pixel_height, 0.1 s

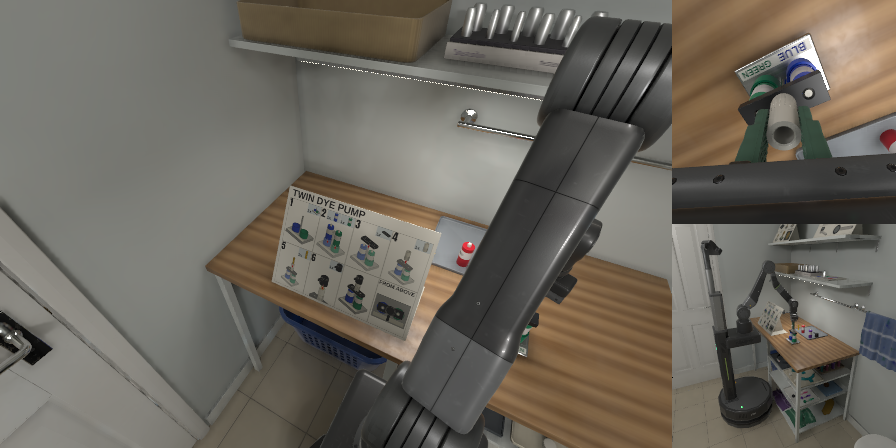R 436 633 414, 0 100 0, -67 0 74, 27. Base. Head 29 43. Camera 781, 0 68 73, 100 0 0

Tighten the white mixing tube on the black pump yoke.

R521301148500557500486 B500500500
